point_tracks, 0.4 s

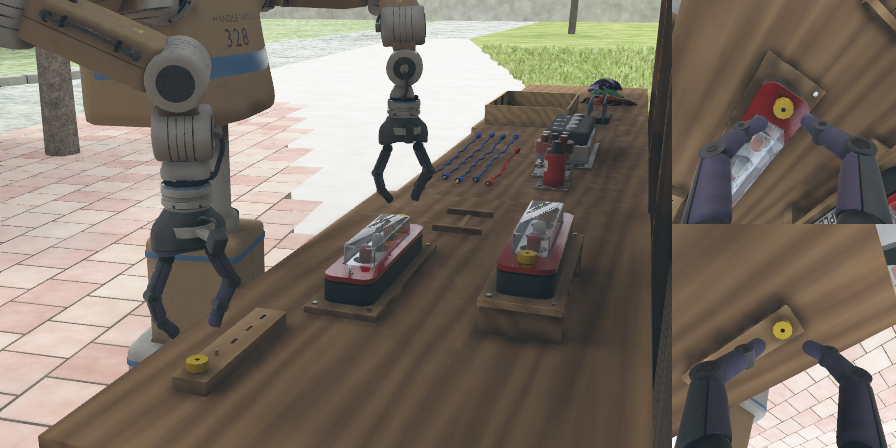R -176 120 969, 0 96 28, -84 15 -52, 38, tips 0 -28 146, 0 27 147. L 124 -56 1467, 0 96 28, 97 -8 25, 34, tips 0 26 146, 0 -25 147. Base. Camera 476, 0 -96 -28
0: (187.8, 227.3, 0.935)
1: (214.6, 315.0, 0.984)
2: (170.5, 325.2, 0.953)
3: (0.000, -0.028, 0.146)
4: (0.000, 0.027, 0.147)
10: (402.4, 129.6, 1.433)
11: (414.6, 192.1, 1.474)
12: (387.3, 194.0, 1.460)
13: (0.000, 0.026, 0.146)
14: (0.000, -0.025, 0.147)
base: (0.000, 0.000, 0.000)

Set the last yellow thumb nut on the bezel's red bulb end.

0: (188.9, 226.4, 0.937)
1: (215.6, 313.9, 0.986)
2: (171.6, 324.1, 0.956)
3: (0.000, -0.027, 0.146)
10: (402.3, 129.6, 1.433)
11: (414.6, 192.1, 1.473)
12: (387.2, 194.0, 1.460)
13: (0.000, 0.026, 0.145)
